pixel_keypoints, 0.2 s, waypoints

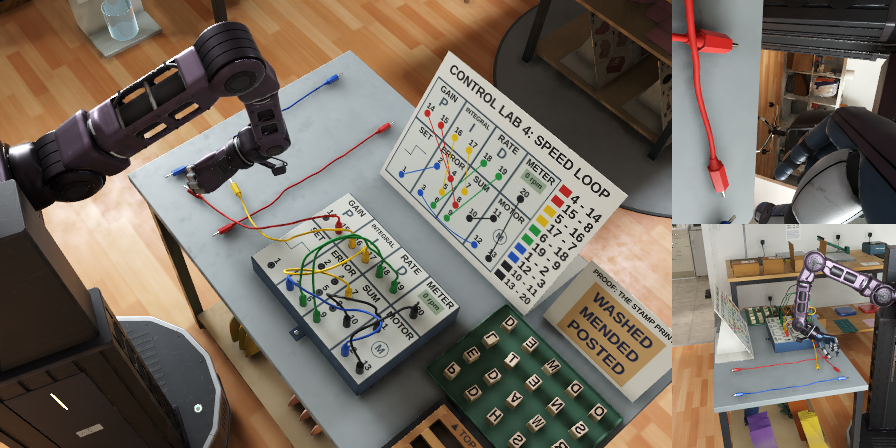R -275 -90 1360, -61 -3 79, -57 71 -41, 12, tips 13 22 104, 13 56 105, 5 36 62, -8 33 55, -18 33 50. Base. Camera 1170, 1 -53 -85

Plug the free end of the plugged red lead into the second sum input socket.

R391438513365431510358444512t500502500i500497499m500500500r500501500l500500500 B500500500
